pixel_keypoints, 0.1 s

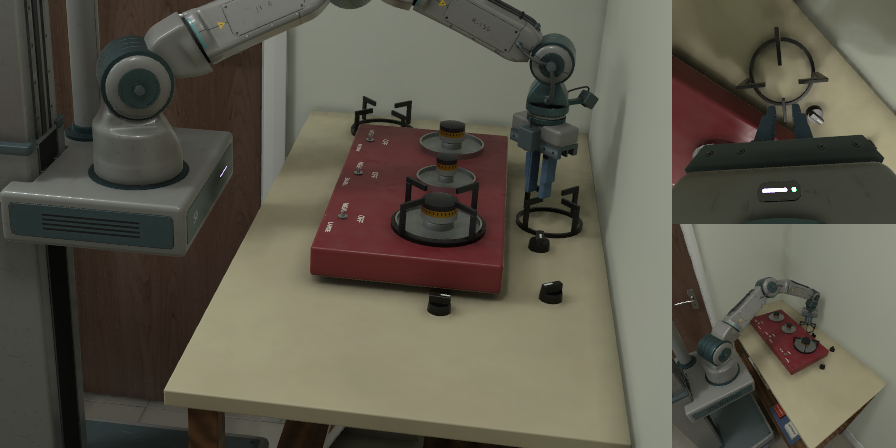R 340 -61 1877, -3 91 42, 57 36 -74, 22. Base. Camera 1627, 3 -90 -42

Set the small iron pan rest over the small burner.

R706359504690452504707465504 B500500500
